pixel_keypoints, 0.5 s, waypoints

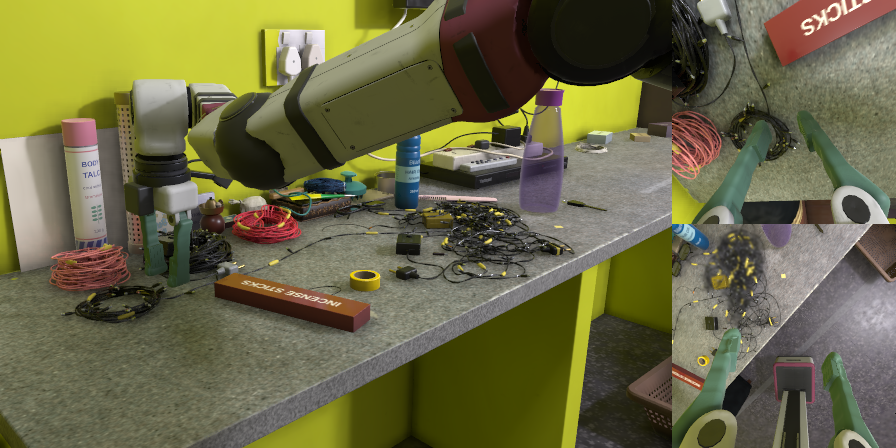R 450 -233 974, -11 86 49, 92 27 -27, 100. L -220 58 842, -4 94 33, 76 24 -61, 34. Camera 355, 0 -96 -29

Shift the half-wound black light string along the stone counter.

R824148500 L307435492328574501293562483
